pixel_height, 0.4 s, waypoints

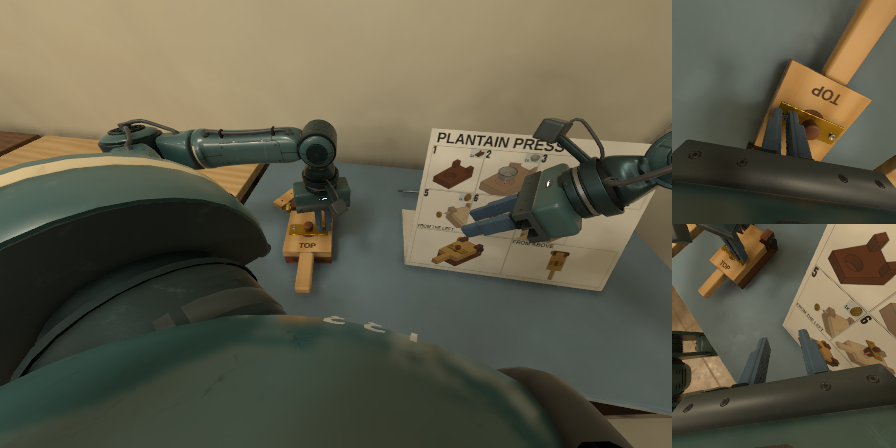R 236 279 255, -48 80 35, 62 2 79, 38. L -29 399 353, 0 100 0, -98 0 -18, 8. Base. Head 42 48. Camera 467, 0 74 67, 100 0 0

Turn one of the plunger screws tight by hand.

R475221188501501500500 L323225069500613500492 B500500500
